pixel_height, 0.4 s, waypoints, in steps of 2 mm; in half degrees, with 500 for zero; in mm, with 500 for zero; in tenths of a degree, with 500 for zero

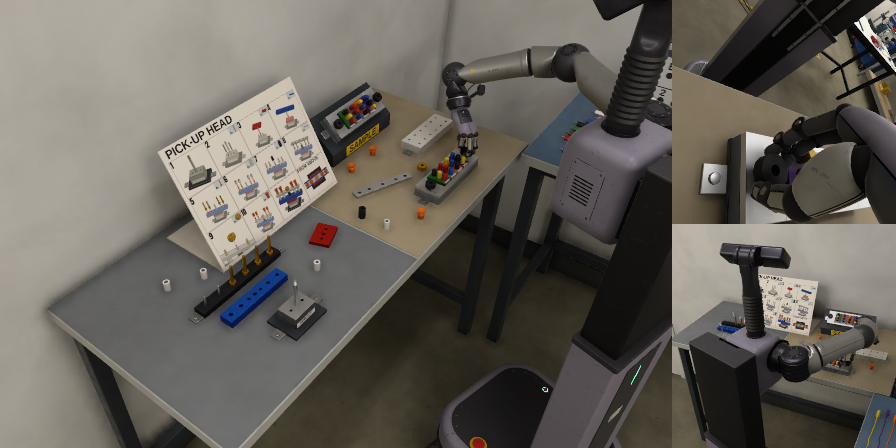R 353 936 1396, 0 100 1, 26 1 -97, 19, tips 13 22 104, 21 54 105, 5 54 105, -8 36 47. Base. Camera 1833, 0 65 76, 100 0 0

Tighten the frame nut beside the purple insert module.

R464149449499565500510t500494500i500507500m500507500r500500501 B500500500
